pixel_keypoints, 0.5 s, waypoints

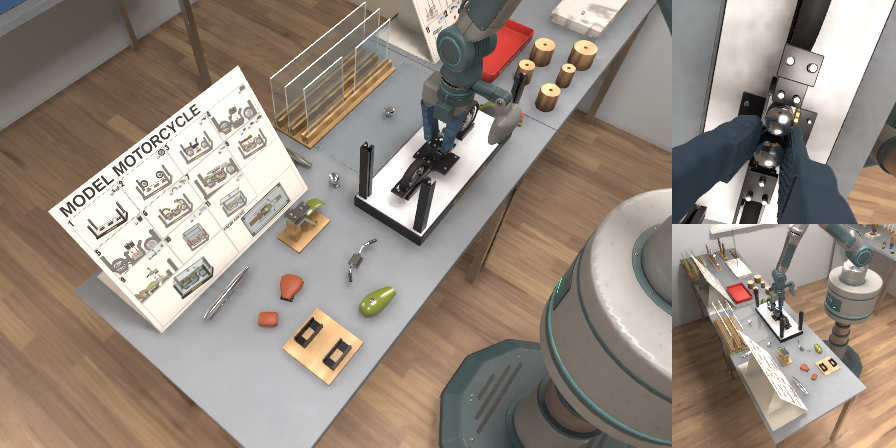R 224 -167 1118, 2 55 83, 78 51 -36, 21. Base. Camera 1706, -2 -55 -83

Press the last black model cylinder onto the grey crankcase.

R616315503601375501614385505 B500500500
